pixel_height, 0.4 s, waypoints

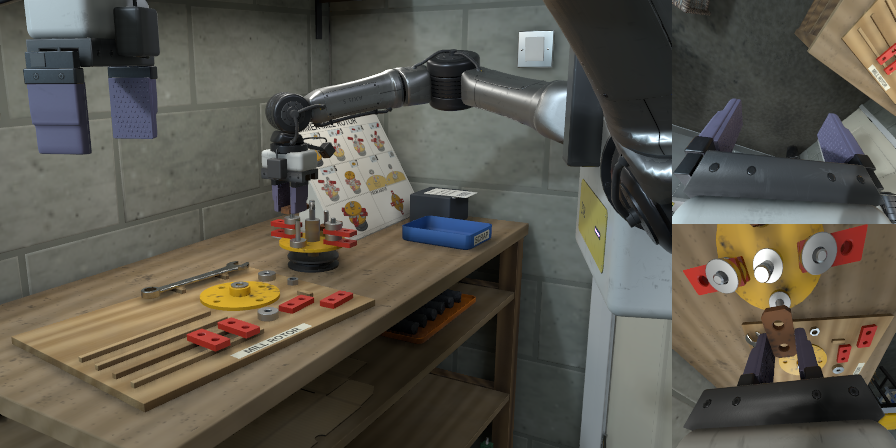R -89 266 1273, 0 100 0, 84 0 -55, 28. L -188 53 553, 0 100 0, 21 0 98, 94. Base. Camera 404, 0 23 97, 100 1 0

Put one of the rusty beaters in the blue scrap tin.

R319188163500500500473 L101129352 B500500500
